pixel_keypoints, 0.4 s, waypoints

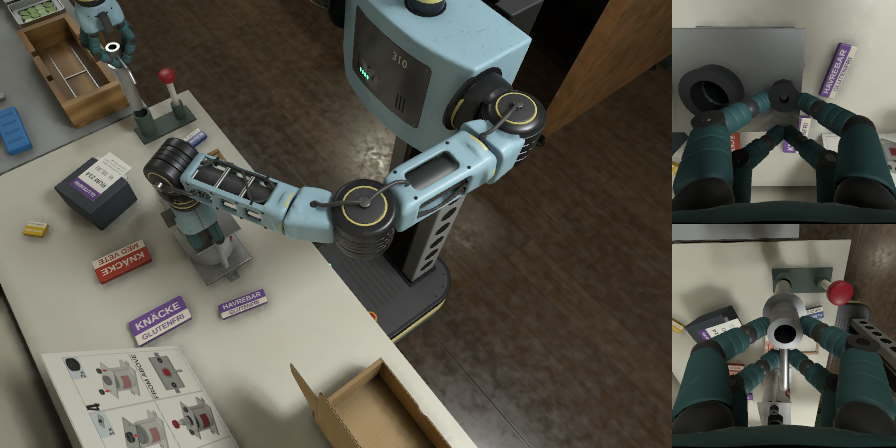R -463 -357 1033, -3 51 86, 81 -49 32, 21, tips 18 -18 129, 19 19 130, -19 10 130, -19 -10 131. L -256 26 939, -3 51 86, 60 70 -40, 18, tips 18 17 130, 19 -17 130, -19 -4 131, -19 5 131. Base. Camera 1839, 3 -51 -86

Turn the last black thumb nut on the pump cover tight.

R259171499276250502288243497t500528486i501456468m501459467r501540467 L353463503369522505365507500t500472484i500542469m500540462r500459463 B500500500
